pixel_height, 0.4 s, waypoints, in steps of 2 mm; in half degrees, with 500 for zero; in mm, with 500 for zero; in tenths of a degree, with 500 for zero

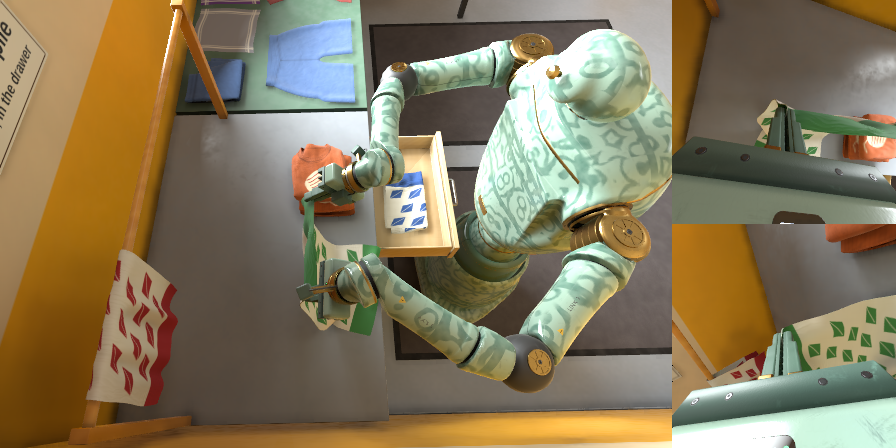R -68 811 438, -77 64 0, 64 77 1, 2. L -60 809 198, -53 85 8, 3 -8 100, 2. Base. Camera 1896, -1 91 41, 100 1 0

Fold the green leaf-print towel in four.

R295203527499499507498 L294299528500500509501 B500500500
